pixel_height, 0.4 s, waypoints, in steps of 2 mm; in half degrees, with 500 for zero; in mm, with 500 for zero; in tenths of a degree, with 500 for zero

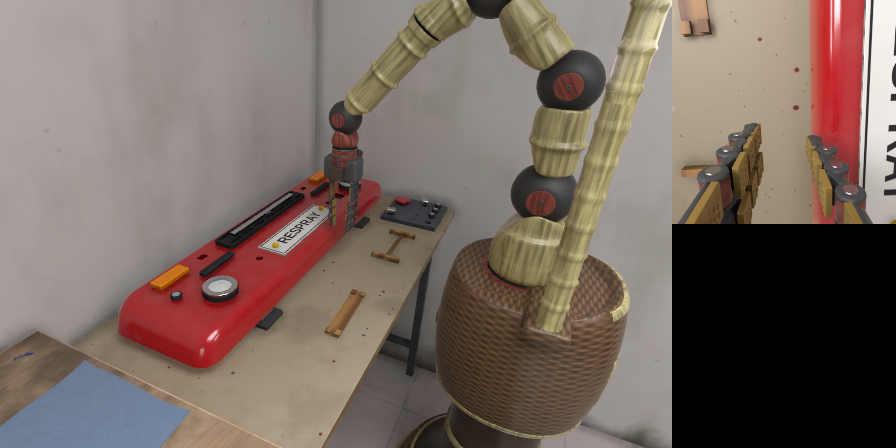R 34 536 1068, 1 100 -1, -90 1 43, 38. Base. Camera 1471, 2 46 89, 100 -3 0

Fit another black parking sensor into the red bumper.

R378210459501500500500 B500500500
